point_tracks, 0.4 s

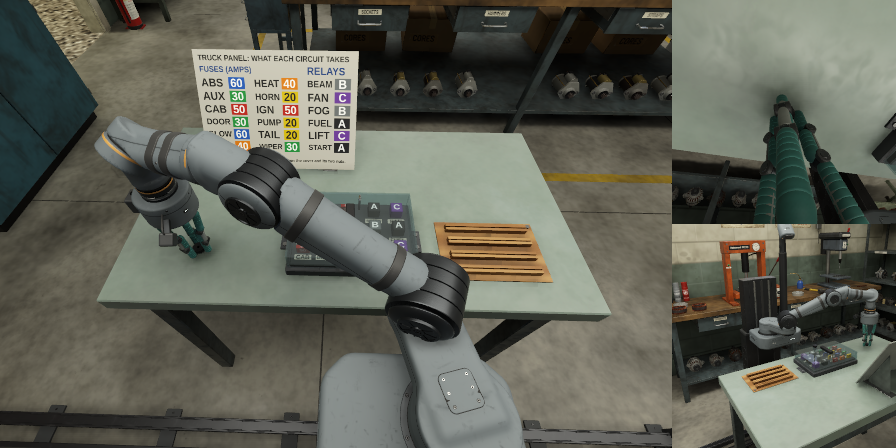R -321 53 737, 0 58 81, 52 -69 50, 24. Base. Head 2 54. Camera 647, 0 -59 -81
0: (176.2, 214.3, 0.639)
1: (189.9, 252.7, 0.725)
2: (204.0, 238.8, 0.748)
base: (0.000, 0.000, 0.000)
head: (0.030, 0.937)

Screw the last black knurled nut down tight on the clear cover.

0: (170.5, 207.7, 0.621)
1: (187.3, 246.3, 0.710)
2: (198.8, 235.2, 0.727)
head: (0.028, 0.936)
